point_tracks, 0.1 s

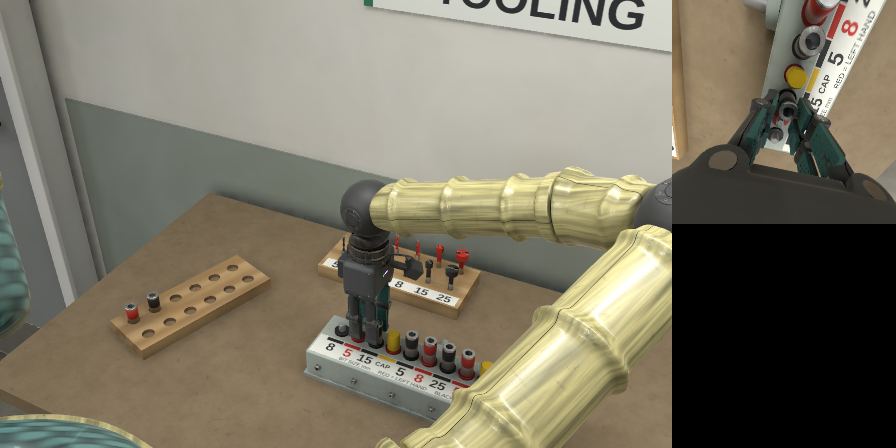R 55 168 1257, 2 83 56, -47 50 -73, 25. Base. Camera 942, -2 -83 -56
0: (368.0, 266.1, 1.190)
1: (373.8, 315.6, 1.273)
2: (361.9, 331.7, 1.240)
base: (0.000, 0.000, 0.000)

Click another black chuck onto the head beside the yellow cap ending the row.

0: (367.8, 265.6, 1.190)
1: (374.1, 314.4, 1.275)
2: (361.0, 332.1, 1.239)
